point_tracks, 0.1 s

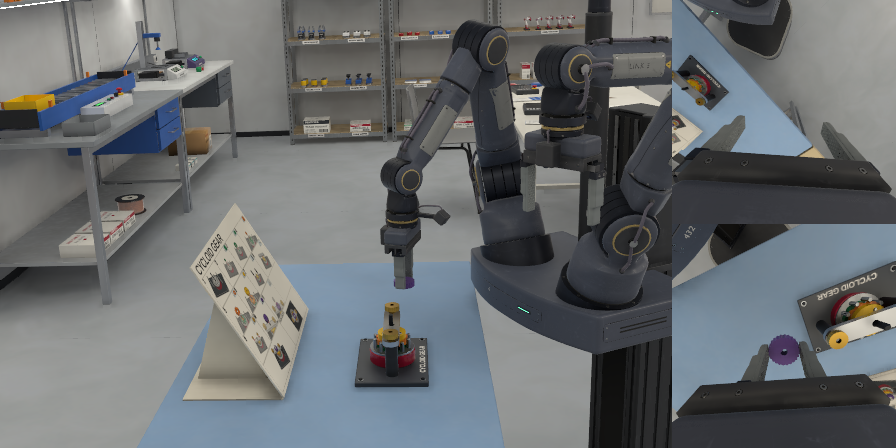R 144 116 1818, 5 95 30, -36 29 -89, 43. L 352 -22 1352, 5 96 29, 65 19 -74, 110. Base. Camera 775, -5 -95 -29
0: (401.7, 223.6, 1.782)
1: (407.4, 272.7, 1.845)
2: (398.8, 283.1, 1.790)
10: (561.2, 133.6, 1.317)
11: (595.2, 216.5, 1.304)
12: (525.8, 201.8, 1.400)
base: (0.000, 0.000, 0.000)

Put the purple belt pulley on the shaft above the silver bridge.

0: (396.7, 223.1, 1.728)
1: (405.3, 274.7, 1.786)
2: (391.0, 283.8, 1.739)
10: (561.2, 133.7, 1.317)
11: (595.3, 216.6, 1.304)
12: (525.8, 201.9, 1.400)
